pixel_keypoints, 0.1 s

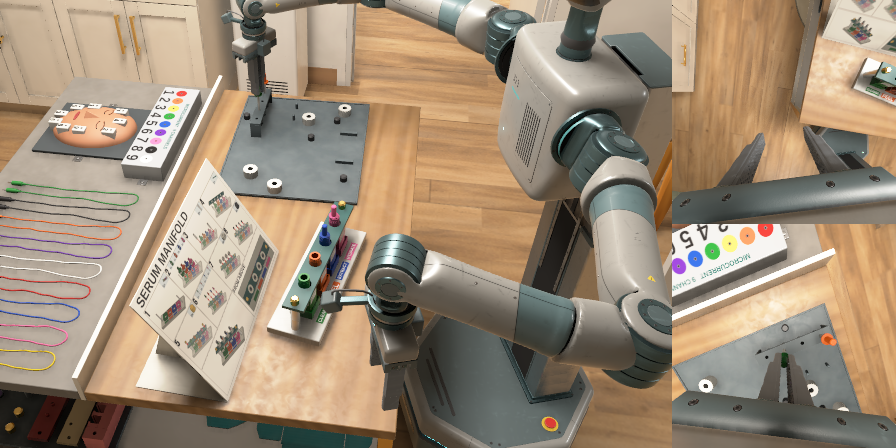R -222 -385 1925, -2 72 69, 60 -54 58, 11. L 75 244 1056, -1 72 69, -19 -68 71, 71. Base. Camera 1181, 2 -72 -69

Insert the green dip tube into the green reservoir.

R418220481418281483423275481 L552661500 B500500500
